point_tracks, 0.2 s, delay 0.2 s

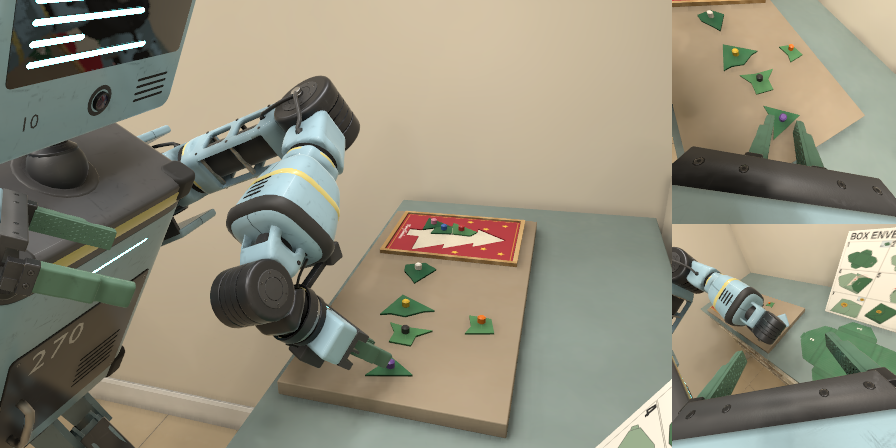R -203 34 537, 80 27 53, 43 35 -83, 110. L 48 167 792, 67 43 60, 53 29 -80, 28. Base. Camera 522, -5 -92 -38
0: (-46.2, 224.5, 0.473)
1: (99.3, 233.9, 0.591)
2: (117.0, 293.7, 0.483)
10: (307.3, 319.6, 0.719)
11: (382.3, 358.6, 0.772)
12: (361.3, 341.8, 0.811)
base: (0.000, 0.000, 0.000)

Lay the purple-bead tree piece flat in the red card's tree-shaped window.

0: (-45.4, 224.3, 0.473)
1: (99.9, 233.8, 0.591)
2: (117.8, 293.6, 0.483)
10: (326.3, 327.7, 0.739)
11: (398.0, 365.2, 0.792)
12: (376.7, 348.5, 0.831)
